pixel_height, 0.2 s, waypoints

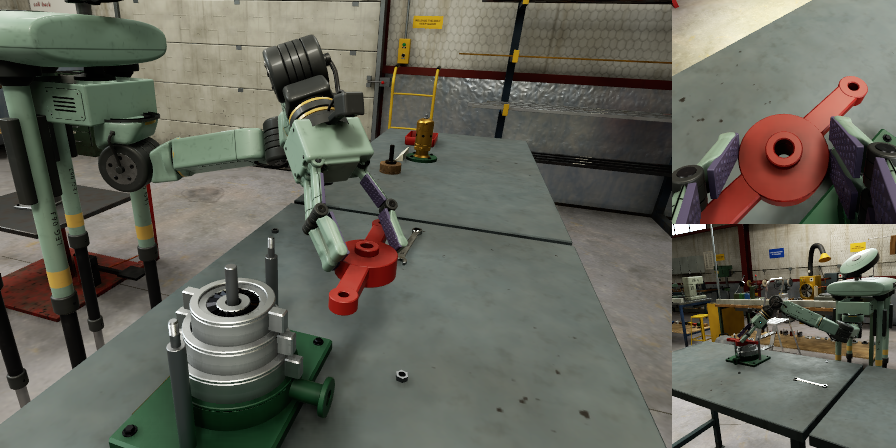R 38 189 412, 36 66 -66, -88 0 -47, 66. Base. Camera 359, 2 38 92, 100 -4 0

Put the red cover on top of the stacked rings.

R320223194499496500490 B500500500
